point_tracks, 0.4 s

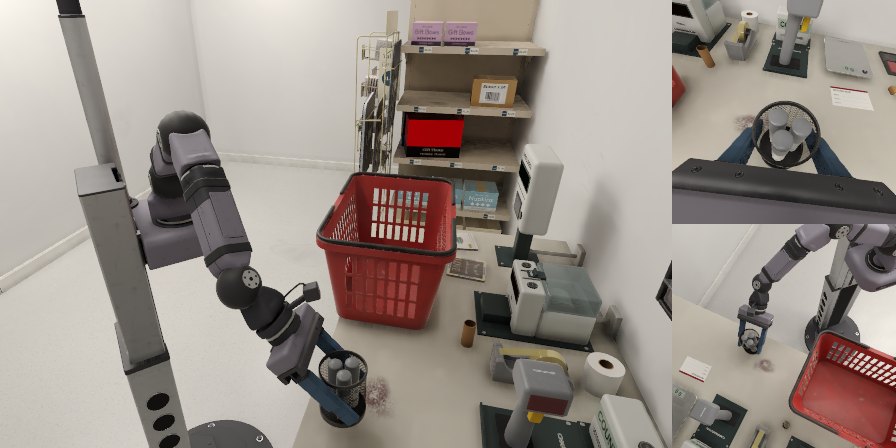R 30 293 718, 67 71 22, -20 45 -87, 77. Camera 670, 0 -89 -46
0: (304.7, 348.5, 0.691)
1: (356.6, 372.1, 0.760)
2: (347.6, 417.9, 0.675)

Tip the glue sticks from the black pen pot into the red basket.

0: (302.6, 321.8, 0.666)
1: (356.1, 350.1, 0.732)
2: (347.4, 391.3, 0.654)
